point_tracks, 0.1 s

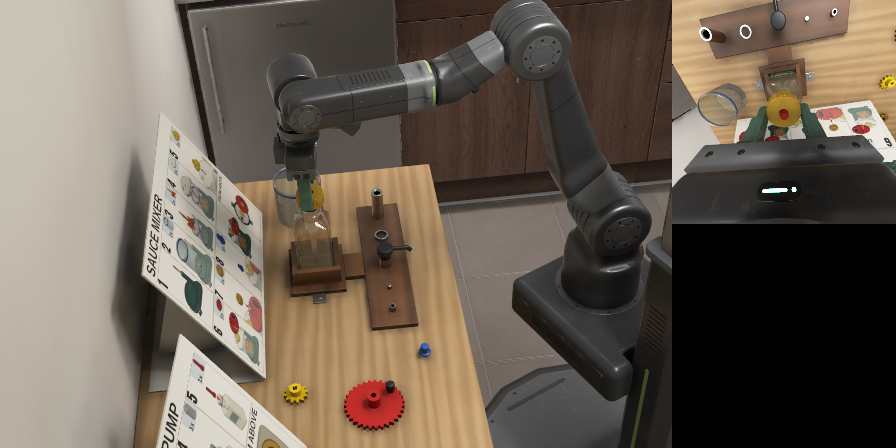R -49 -52 1724, 8 75 66, -1 66 -75, 46. Base. Camera 1278, -7 -75 -66
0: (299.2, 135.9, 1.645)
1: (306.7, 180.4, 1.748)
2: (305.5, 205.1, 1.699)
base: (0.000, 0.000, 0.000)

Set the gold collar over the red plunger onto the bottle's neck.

0: (300.0, 143.6, 1.655)
1: (307.4, 189.2, 1.755)
2: (306.3, 210.2, 1.713)
